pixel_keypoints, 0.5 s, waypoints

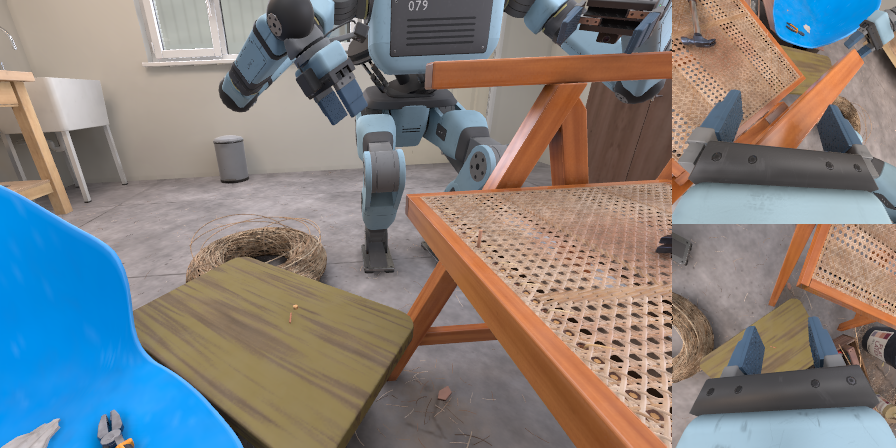R 19 -208 578, 54 76 37, 51 6 -86, 56. L 446 -323 535, -69 68 -23, -66 -48 57, 94. Camera 687, -4 -92 -38

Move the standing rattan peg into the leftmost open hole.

R477264426521358407531349396
